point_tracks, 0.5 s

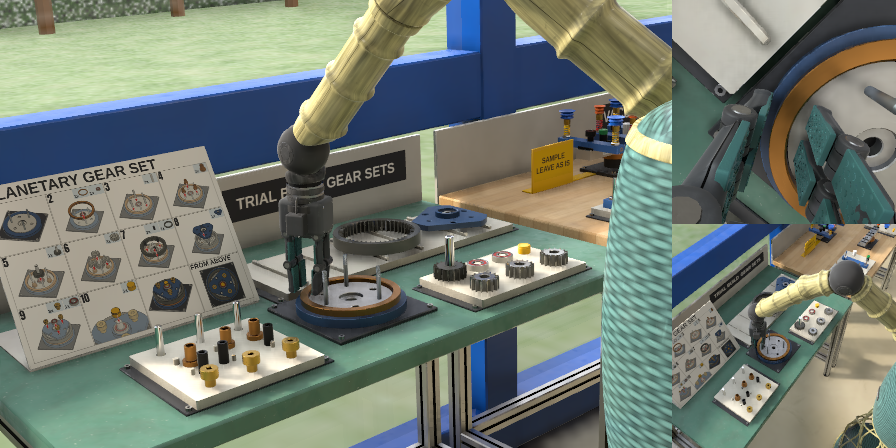R -47 96 1687, 3 96 29, 92 9 -38, 30. Camera 615, -6 -96 -28
0: (305.2, 212.1, 1.652)
1: (294.7, 277.1, 1.697)
2: (321.0, 280.2, 1.678)

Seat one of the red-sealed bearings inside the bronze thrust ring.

0: (324.8, 165.4, 1.643)
1: (309.2, 230.7, 1.696)
2: (346.4, 235.8, 1.661)
